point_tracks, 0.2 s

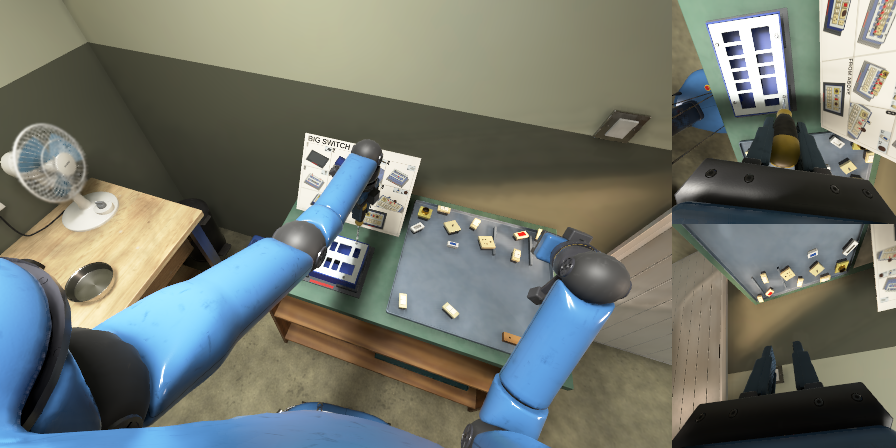R 459 37 638, 38 -18 91, -87 -39 29, 26. L 74 -35 915, 0 60 80, 61 -64 48, 30. Base. Camera 945, 0 -60 -80
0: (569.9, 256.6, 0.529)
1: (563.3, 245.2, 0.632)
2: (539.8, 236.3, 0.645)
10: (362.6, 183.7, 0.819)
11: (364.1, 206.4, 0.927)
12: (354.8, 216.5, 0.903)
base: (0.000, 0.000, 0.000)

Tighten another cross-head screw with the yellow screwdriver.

0: (569.8, 256.6, 0.530)
1: (563.2, 245.2, 0.632)
2: (539.7, 236.3, 0.645)
10: (362.8, 182.7, 0.819)
11: (360.1, 208.0, 0.921)
12: (359.3, 213.1, 0.909)
